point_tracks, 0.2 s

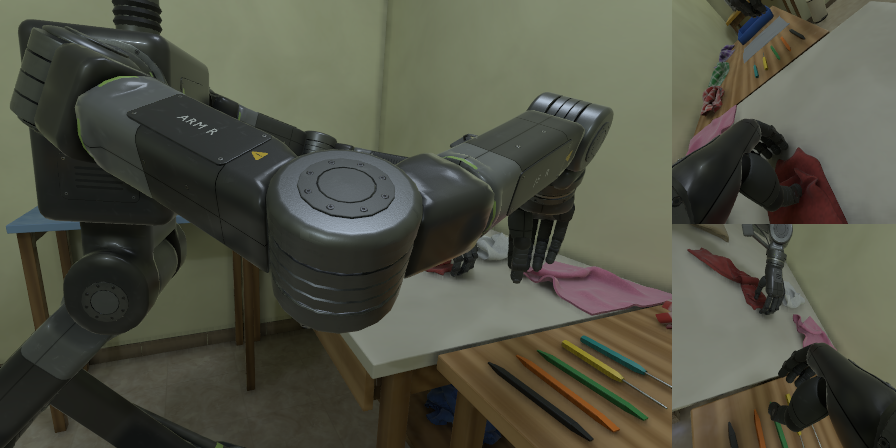R 265 63 556, -4 96 26, 42 -22 88, 37, tips 15 21 124, 21 73 125, 4 73 125, -12 73 122, -28 75 109. L 260 97 901, -5 95 29, -45 -29 85, 52, tips 15 -13 124, 21 -80 126, 4 -81 125, -13 -81 121, -27 -83 110. Base. Camera 1139, 4 -96 -26
0: (530.5, 184.7, 0.524)
1: (516.3, 272.6, 0.531)
2: (516.3, 259.9, 0.581)
3: (0.015, 0.021, 0.124)
4: (0.021, 0.073, 0.125)
5: (0.004, 0.073, 0.125)
6: (-0.012, 0.073, 0.122)
7: (-0.028, 0.075, 0.109)
10: (452.0, 215.4, 0.866)
11: (434.5, 258.4, 0.932)
12: (455.7, 269.9, 0.871)
13: (0.015, -0.013, 0.124)
14: (0.021, -0.080, 0.126)
15: (0.004, -0.081, 0.125)
16: (-0.013, -0.081, 0.121)
17: (-0.027, -0.083, 0.110)
base: (0.000, 0.000, 0.000)

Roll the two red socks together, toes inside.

0: (530.7, 184.8, 0.524)
1: (516.4, 272.6, 0.531)
2: (516.4, 260.0, 0.581)
5: (0.004, 0.072, 0.125)
6: (-0.012, 0.072, 0.121)
7: (-0.027, 0.076, 0.109)
10: (451.8, 216.6, 0.867)
11: (434.4, 259.5, 0.932)
12: (455.5, 271.1, 0.871)
